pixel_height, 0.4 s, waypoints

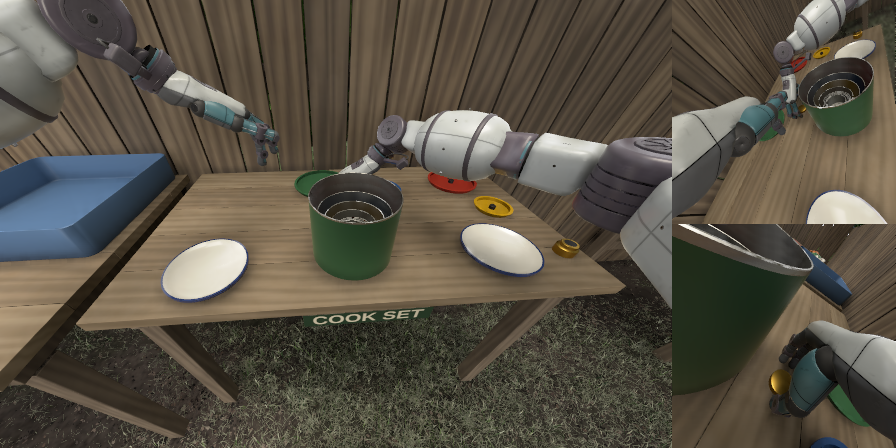R 48 419 604, -1 100 0, -100 -1 -2, 61, tips 21 17 153, 34 98 154, 9 98 154. L -211 199 446, -1 100 0, -72 0 -69, 0, tips 73 -128 91, 30 -112 155, 6 -160 147. Base. Head -4 39. Camera 439, 0 63 78, 100 0 0

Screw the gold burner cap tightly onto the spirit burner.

R350207016500500501477t500506500i500491500m500491500 L235163239t500500500i500500500m500500500 B500500500
